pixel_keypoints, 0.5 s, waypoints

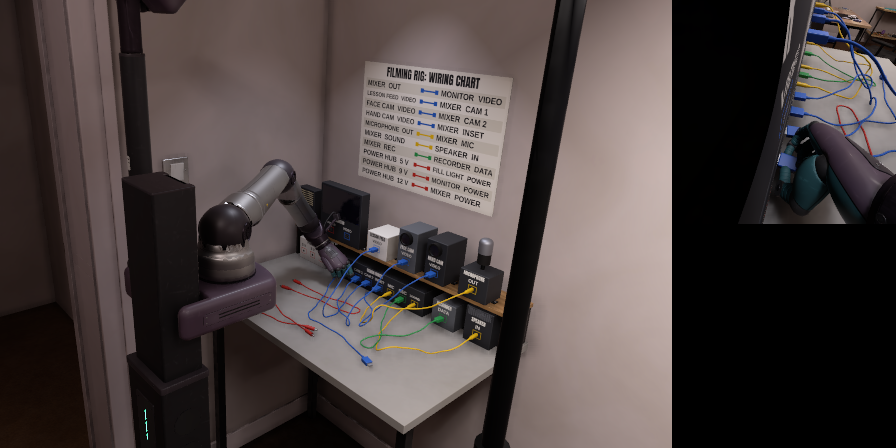R 32 179 1961, 24 71 66, 59 43 -68, 4, tips 15 35 105, 18 63 108, 6 45 63, -10 41 57, -21 38 54. Base. Camera 858, 5 -94 -34

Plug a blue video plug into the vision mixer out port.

R499540499506573498508576501t507524483i504480489m500499500r500500500l500500500 B500500500
